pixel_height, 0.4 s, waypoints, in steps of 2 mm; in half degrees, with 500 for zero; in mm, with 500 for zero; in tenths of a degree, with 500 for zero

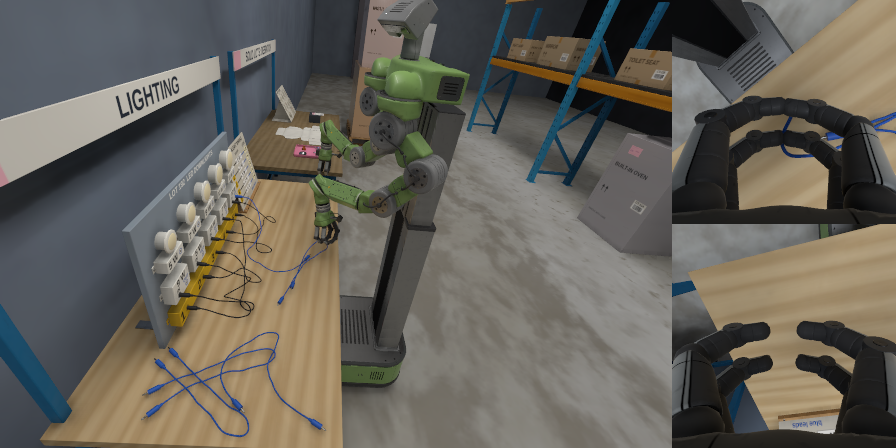R 3 718 1636, 0 100 0, -17 0 -99, 22, tips 18 -19 131, 18 19 131, -18 19 131, -18 -20 131. L 46 790 1087, 21 96 -17, -62 0 -78, 0, tips 18 5 131, 18 -5 132, -18 -7 132, -18 6 132. Base. Camera 1636, 5 54 84, 100 -10 0

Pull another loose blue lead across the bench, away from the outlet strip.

R323173459500500500499t500500500i500500500m500501500r500500500 L328248405501547500500t500484488i500524480m500526480r500475480 B500500500
